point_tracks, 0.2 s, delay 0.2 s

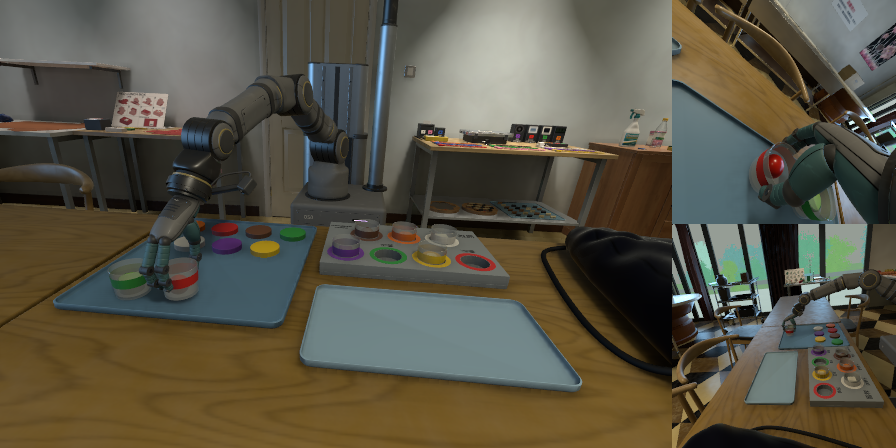R -237 75 485, -4 93 36, -34 33 -88, 45, tips 13 11 105, 20 68 105, 6 69 105. Base. Camera 299, 4 -93 -36
0: (167.1, 196.5, 0.441)
1: (194.4, 263.2, 0.513)
2: (161.1, 283.2, 0.456)
3: (0.013, 0.011, 0.105)
4: (0.020, 0.068, 0.105)
5: (0.006, 0.069, 0.105)
base: (0.000, 0.000, 0.000)

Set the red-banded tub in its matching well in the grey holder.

0: (220.9, 160.7, 0.441)
1: (237.8, 234.2, 0.506)
2: (216.5, 246.6, 0.462)
3: (0.013, 0.021, 0.103)
4: (0.020, 0.064, 0.105)
5: (0.006, 0.062, 0.104)
